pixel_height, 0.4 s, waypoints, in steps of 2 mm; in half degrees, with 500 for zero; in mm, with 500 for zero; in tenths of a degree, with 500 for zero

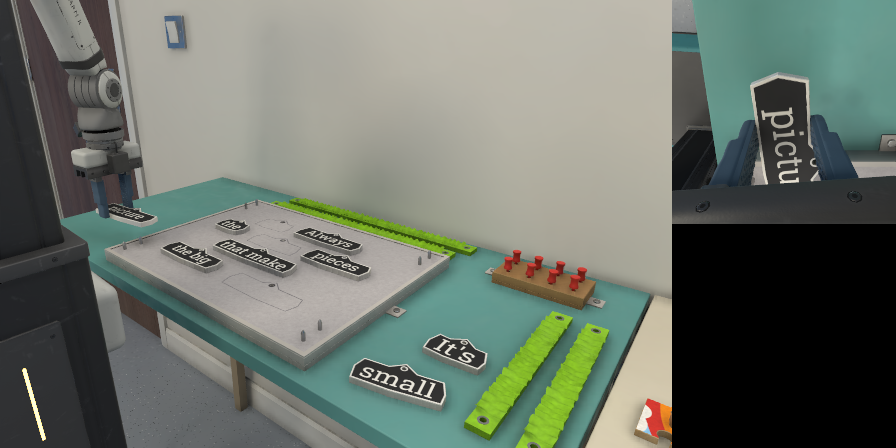R -430 311 897, -1 100 1, 57 0 82, 40. Base. Camera 1183, 0 36 93, 100 0 0

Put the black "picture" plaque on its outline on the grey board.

R174219437500505499494 B500500500
